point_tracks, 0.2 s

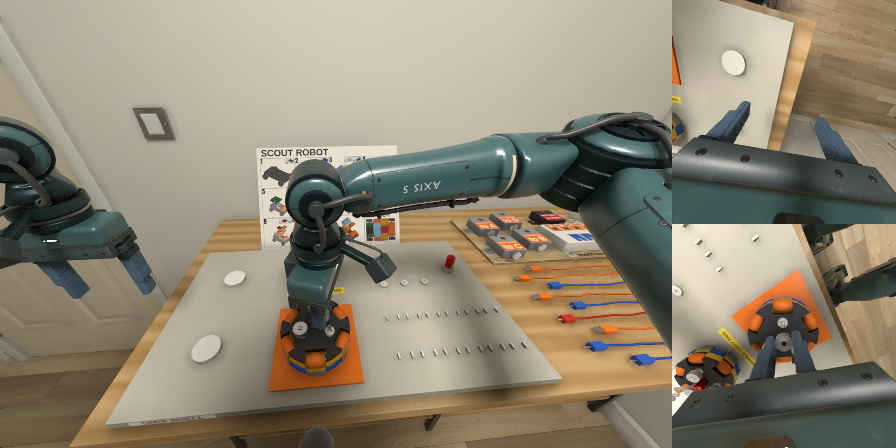R -22 142 359, 0 85 53, -24 52 -82, 22. L -347 97 348, 0 84 54, -100 4 -7, 90. Base. Head -4 32. Camera 425, 0 -85 -53
0: (317.9, 253.6, 0.295)
1: (324.7, 300.8, 0.376)
2: (317.0, 323.2, 0.342)
10: (61.2, 219.8, 0.284)
11: (73.4, 287.8, 0.344)
12: (149.0, 283.5, 0.352)
base: (0.000, 0.000, 0.000)
head: (-0.069, 0.561)

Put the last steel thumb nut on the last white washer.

0: (318.4, 255.8, 0.296)
1: (323.9, 304.7, 0.373)
2: (318.0, 322.3, 0.346)
10: (61.5, 219.7, 0.284)
11: (73.6, 287.7, 0.344)
12: (149.2, 283.4, 0.352)
head: (-0.067, 0.564)
